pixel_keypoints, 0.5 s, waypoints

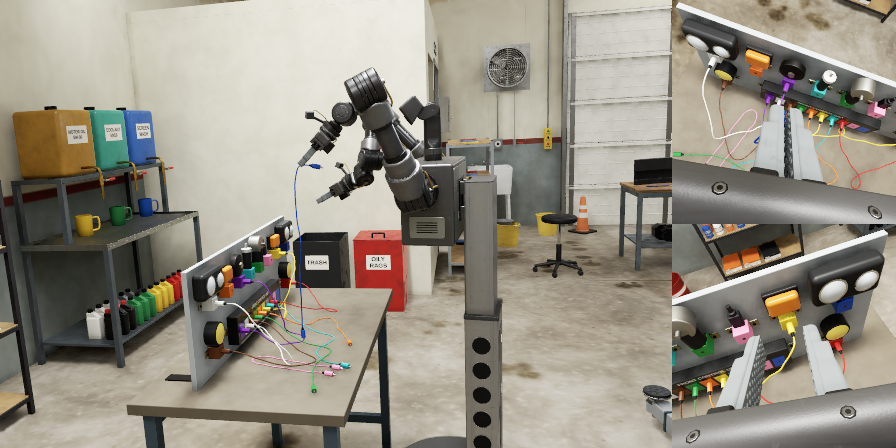R -59 -99 2373, -81 46 37, 32 -18 93, 33. L -111 -202 1928, -67 72 18, 7 -18 98, 3. Base. Camera 1584, -5 -98 -17

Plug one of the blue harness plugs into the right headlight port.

R509441500 L489366501466406503465407498 B500500500
